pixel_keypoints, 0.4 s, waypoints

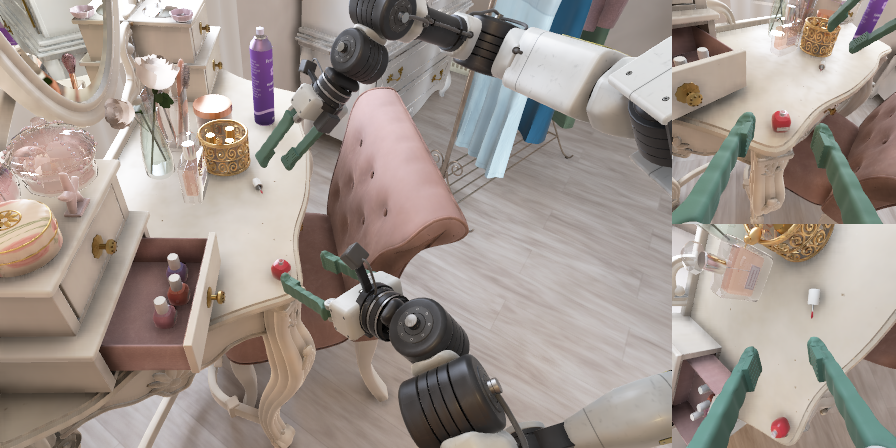R -115 -127 863, -62 60 50, 62 -2 79, 52. L -41 79 710, -61 -22 76, 77 -41 49, 63. Camera 632, 6 -72 -69

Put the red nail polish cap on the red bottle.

R462314528424382549445387523 L516610519489554517449589518
